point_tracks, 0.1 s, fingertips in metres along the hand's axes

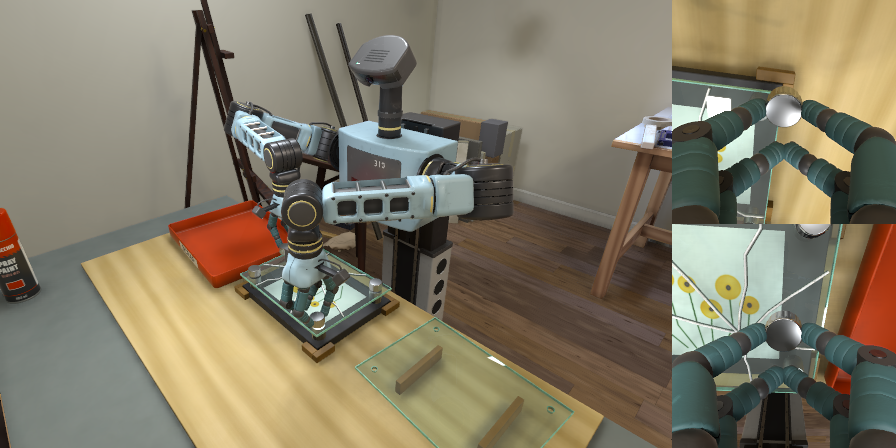R -110 45 983, 2 88 47, -71 -32 62, 21, tips 19 -19 130, 19 19 130, -19 5 127, -19 -6 127. L -49 163 756, 2 88 47, -65 37 -66, 22, tips 18 19 130, 19 -19 131, -19 -5 126, -19 6 126. Base. Camera 613, -2 -88 -47
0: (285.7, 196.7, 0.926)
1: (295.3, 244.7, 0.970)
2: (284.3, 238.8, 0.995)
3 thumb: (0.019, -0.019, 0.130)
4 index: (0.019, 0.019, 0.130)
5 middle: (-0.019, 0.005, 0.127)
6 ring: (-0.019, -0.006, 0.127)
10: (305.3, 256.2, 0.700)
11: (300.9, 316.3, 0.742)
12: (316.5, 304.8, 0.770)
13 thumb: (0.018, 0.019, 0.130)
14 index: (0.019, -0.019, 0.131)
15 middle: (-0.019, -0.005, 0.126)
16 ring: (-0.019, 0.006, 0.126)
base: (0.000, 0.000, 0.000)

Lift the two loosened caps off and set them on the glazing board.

0: (263.2, 208.2, 0.876)
1: (272.1, 257.2, 0.924)
2: (265.2, 252.9, 0.941)
3 thumb: (0.019, -0.002, 0.124)
4 index: (0.019, -0.005, 0.120)
5 middle: (-0.019, -0.008, 0.120)
6 ring: (-0.019, 0.007, 0.120)
10: (303.5, 275.7, 0.659)
11: (305.6, 337.0, 0.703)
12: (309.0, 326.1, 0.727)
13 thumb: (0.018, 0.002, 0.124)
14 index: (0.020, 0.008, 0.119)
15 middle: (-0.019, 0.006, 0.120)
16 ring: (-0.019, -0.006, 0.120)
